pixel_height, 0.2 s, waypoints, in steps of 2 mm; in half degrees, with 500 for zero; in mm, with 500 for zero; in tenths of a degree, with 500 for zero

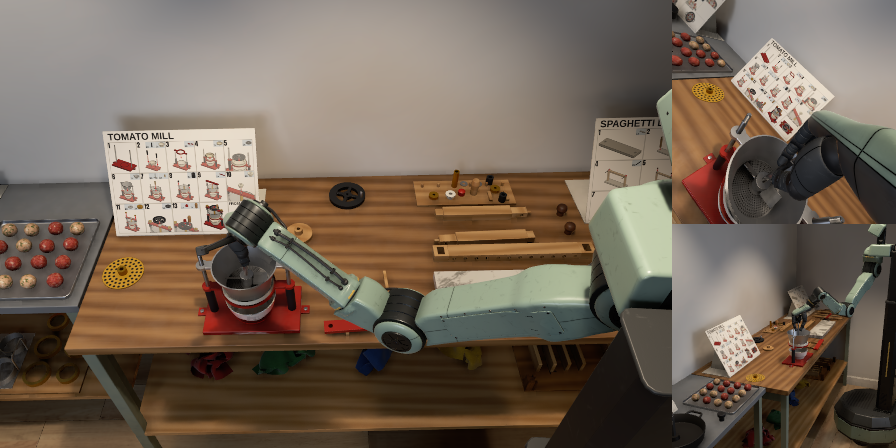R -227 934 816, -1 100 3, -30 -3 95, 1, tips 20 41 148, 22 69 150, 8 54 76, -13 51 68. Base. Camera 1948, -1 72 70, 100 2 0

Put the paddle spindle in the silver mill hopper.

R242254507500500500507t500493500i499508500m500498503r500499503
